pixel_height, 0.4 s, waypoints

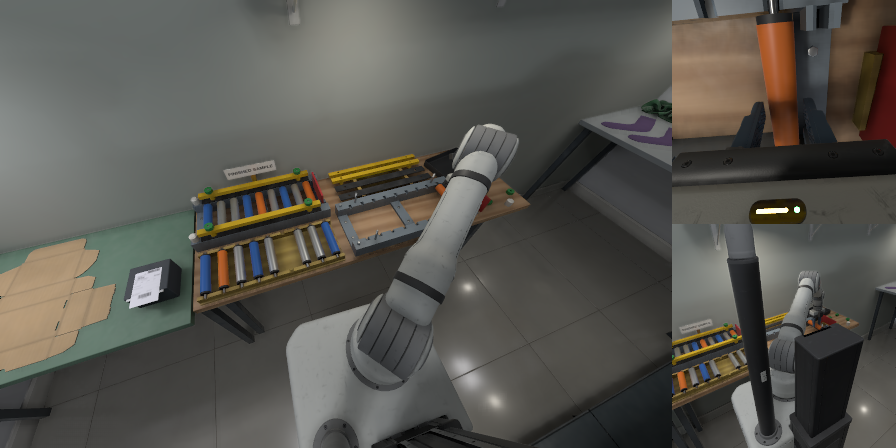R 484 690 676, 0 100 0, 94 0 33, 42. Base. Camera 740, 0 79 61, 100 0 0

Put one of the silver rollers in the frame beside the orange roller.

R445190100500500500503
